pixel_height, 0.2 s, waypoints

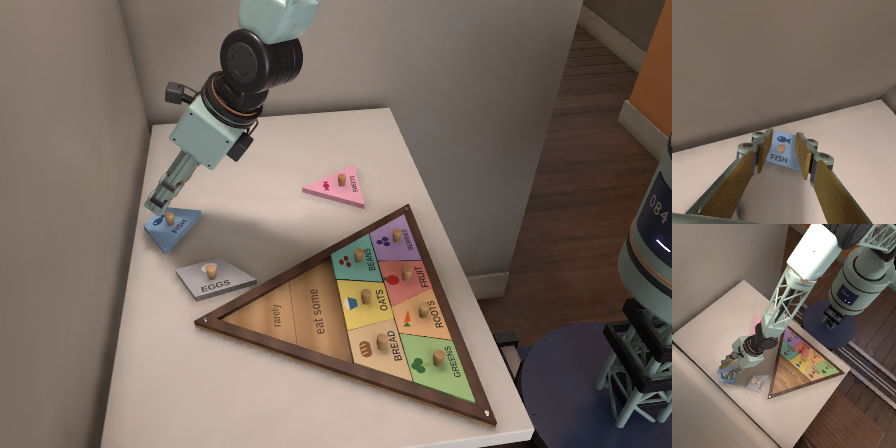R -292 616 805, -57 81 16, 27 0 96, 44. Camera 698, 0 65 76, 100 0 0

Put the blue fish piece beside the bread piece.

R166195075500500500500
